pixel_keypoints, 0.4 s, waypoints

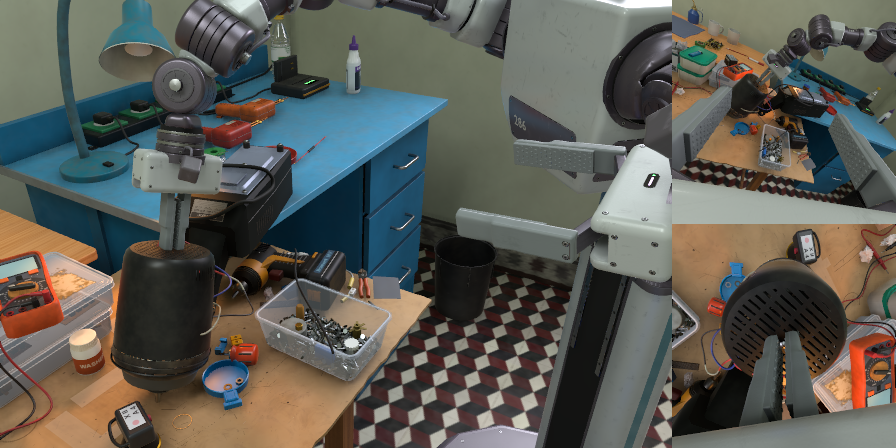R -230 40 803, -13 98 17, -77 1 -64, 6. L 142 -32 491, -78 -18 60, 58 -56 59, 104. Camera 639, -1 -87 -49

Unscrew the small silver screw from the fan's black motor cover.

R344413502343536510330542494 L820477501692389501633503501
